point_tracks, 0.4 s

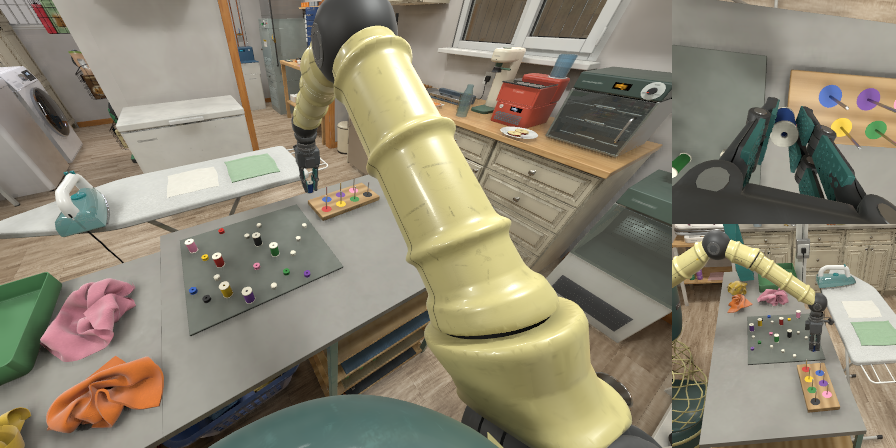R -102 -153 939, 0 76 65, 95 -21 25, 23. Base. Camera 626, 0 -76 -65
0: (306.3, 154.5, 0.861)
1: (303.2, 184.6, 0.933)
2: (314.1, 182.7, 0.944)
base: (0.000, 0.000, 0.000)

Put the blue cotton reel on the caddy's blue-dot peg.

0: (321.7, 139.7, 0.882)
1: (320.3, 169.7, 0.958)
2: (325.3, 168.9, 0.963)
